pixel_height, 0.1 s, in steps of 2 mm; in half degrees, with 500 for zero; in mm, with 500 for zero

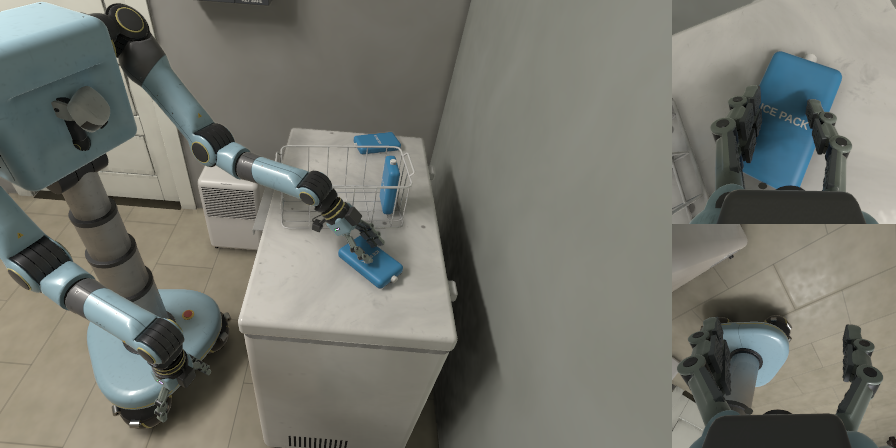R -301 944 419, -1 100 1, -46 0 -89, 104. L 135 776 728, 67 71 -20, -41 13 -90, 47. Camera 1682, 4 68 73, 100 -5 0

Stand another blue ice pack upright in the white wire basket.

R183392369 L372253449
